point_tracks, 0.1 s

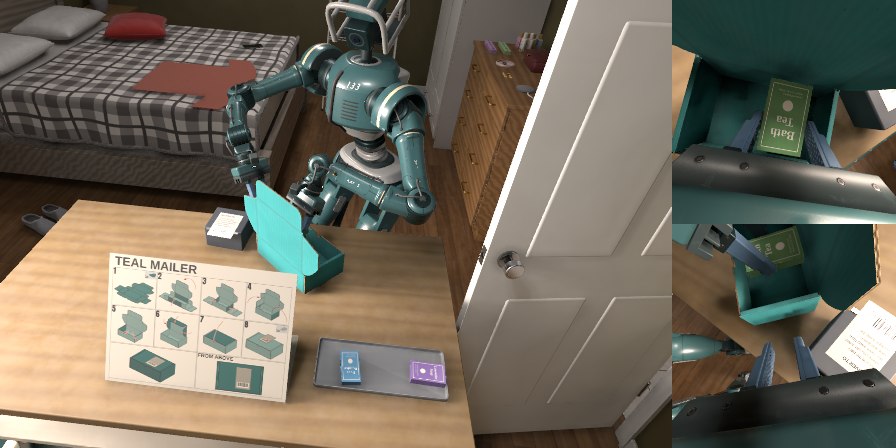R -236 -77 1457, 29 93 22, -75 37 -56, 28. L -126 12 1374, -40 87 29, -68 -49 55, 57. Base. Camera 973, 7 -79 -61
0: (247.8, 162.3, 1.431)
1: (266.8, 196.1, 1.471)
2: (254.1, 201.2, 1.444)
10: (308.1, 191.4, 1.340)
11: (285.0, 220.9, 1.396)
12: (301.1, 233.6, 1.353)
base: (0.000, 0.000, 0.000)

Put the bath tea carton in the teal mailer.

0: (247.9, 162.3, 1.431)
1: (266.9, 196.1, 1.471)
2: (254.2, 201.2, 1.444)
10: (305.9, 189.8, 1.346)
11: (282.8, 219.0, 1.402)
12: (298.2, 231.6, 1.360)
